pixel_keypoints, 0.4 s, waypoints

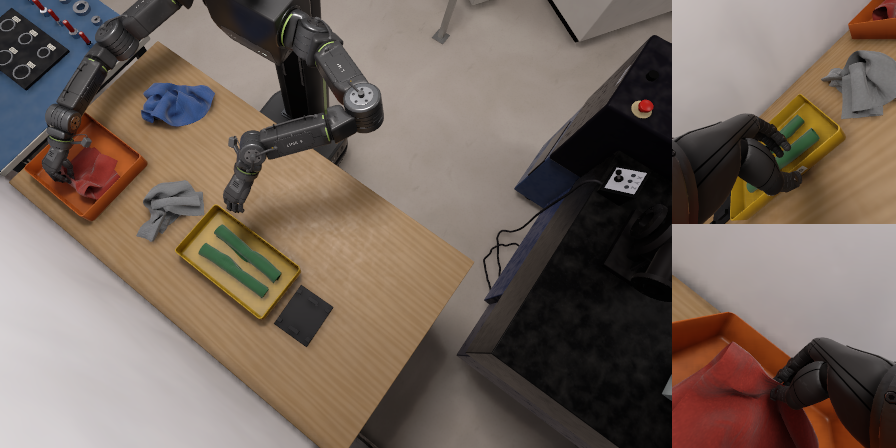R -842 -140 1317, -4 53 85, -55 69 -46, 0, tips 12 29 105, 18 42 105, 3 41 105, -10 38 102, -23 39 92. L -276 -74 1196, 0 28 96, 62 -76 22, 29, tips 13 -19 104, 18 -60 105, 3 -60 105, -11 -60 102, -23 -62 92. Base. Camera 2095, 0 -28 -96

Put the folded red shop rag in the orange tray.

R218398517237436511234439514t506540476i497477487m501489493r501496498l500500500 L393436500410449501396472499t500501500i500500500m500500500r500500500l500500500 B500500500
